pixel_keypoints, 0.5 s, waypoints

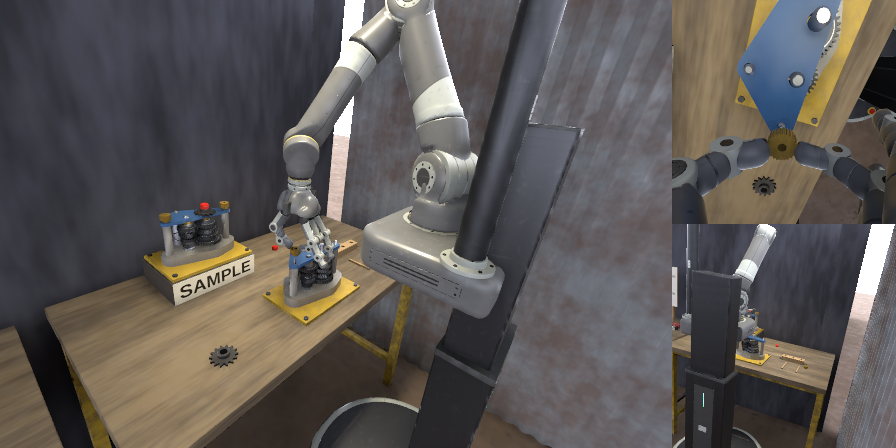R -113 69 853, -9 93 37, 91 23 -35, 21, tips 0 -25 158, 30 95 177, 0 20 160, -30 102 174. Base. Camera 589, 9 -92 -37

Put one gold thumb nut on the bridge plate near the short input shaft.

R461485510455542506464546512t500506498i500500500m500493497r500506495 B500500500
